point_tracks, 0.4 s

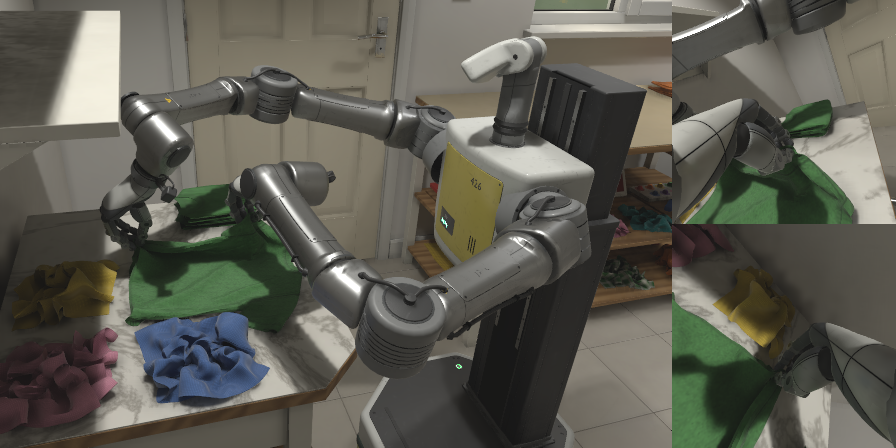R -384 31 1134, 6 68 73, -98 18 -9, 0, tips 18 48 132, 25 63 135, 6 61 134, -11 58 131. L -169 -16 1182, -21 62 76, 72 62 -30, 0, tips 18 -47 131, 25 -63 135, 7 -63 134, -11 -59 131. Base. Camera 1457, 5 -87 -49
0: (116.2, 194.4, 1.047)
1: (141.8, 238.1, 1.135)
2: (131.4, 240.0, 1.133)
3: (0.018, 0.048, 0.132)
4: (0.025, 0.063, 0.135)
5: (0.006, 0.061, 0.134)
6: (-0.011, 0.058, 0.131)
10: (257.9, 174.7, 1.091)
11: (254.7, 218.1, 1.179)
12: (248.0, 212.0, 1.185)
13: (0.018, -0.047, 0.131)
14: (0.025, -0.063, 0.135)
15: (0.007, -0.063, 0.134)
16: (-0.011, -0.059, 0.131)
base: (0.000, 0.000, 0.000)

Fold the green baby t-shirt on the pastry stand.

0: (116.4, 203.1, 1.029)
1: (141.3, 242.2, 1.125)
2: (130.7, 243.9, 1.123)
3: (0.019, 0.060, 0.127)
4: (0.023, 0.052, 0.131)
5: (0.006, 0.058, 0.133)
10: (261.5, 189.3, 1.058)
11: (256.5, 227.5, 1.154)
12: (249.4, 220.9, 1.158)
13: (0.018, -0.059, 0.127)
14: (0.023, -0.051, 0.131)
15: (0.007, -0.059, 0.133)
16: (-0.011, -0.058, 0.131)
